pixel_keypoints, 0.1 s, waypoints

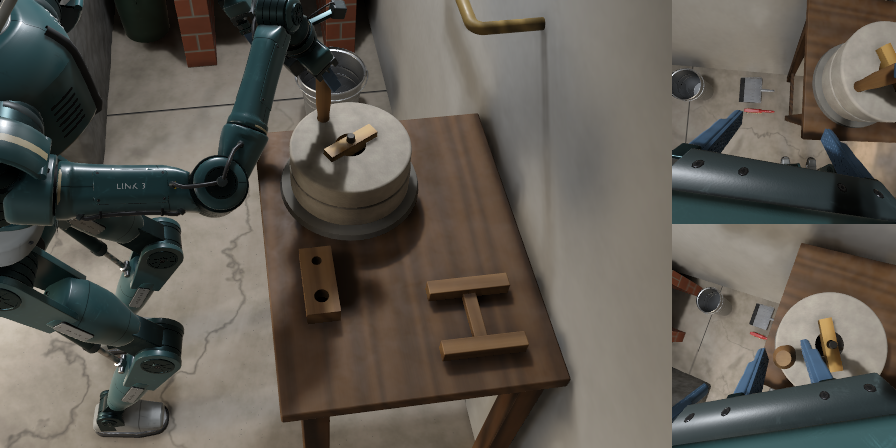R -21 -275 1332, 34 30 89, 63 63 -45, 46. L -139 -384 1439, 41 53 74, -2 82 -58, 110. Base. Camera 1148, 1 -58 -81

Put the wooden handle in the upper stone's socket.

R454200471466235478497274468 L400147500428246500433183500 B500500500
